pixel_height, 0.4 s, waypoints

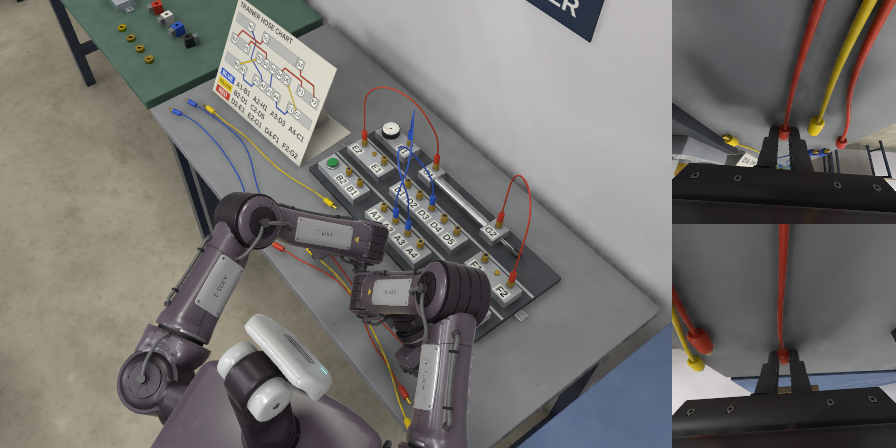R 172 1317 564, 46 74 -49, 73 0 68, 12. L -93 1317 937, -41 71 57, -82 -1 -58, 12. Base. Camera 1333, -3 80 59, 100 4 0

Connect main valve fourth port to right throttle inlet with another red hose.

R452377045533518506488 L319231077501469463488 B500500500
